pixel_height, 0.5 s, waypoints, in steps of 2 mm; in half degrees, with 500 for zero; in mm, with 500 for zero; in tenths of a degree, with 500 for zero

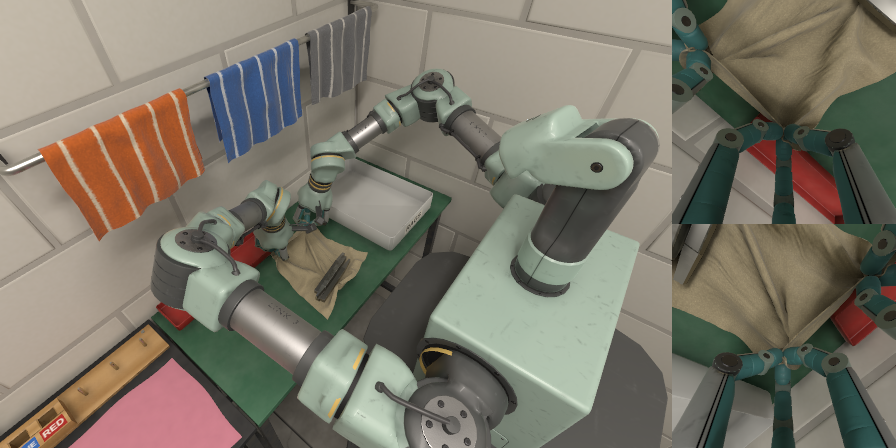R -104 730 716, -30 95 5, -89 -29 36, 1, tips 0 -9 143, 8 3 143, -8 3 143. L -179 730 621, -11 95 28, 55 29 -78, 2, tips 0 9 143, 10 -5 143, -6 -4 143. Base. Camera 1625, -2 72 70, 100 3 0

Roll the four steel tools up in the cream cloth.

R302226433501500501525t500523484i469485473m530485473 L272251433501500501525t500477483i470516474m528517474 B500500500
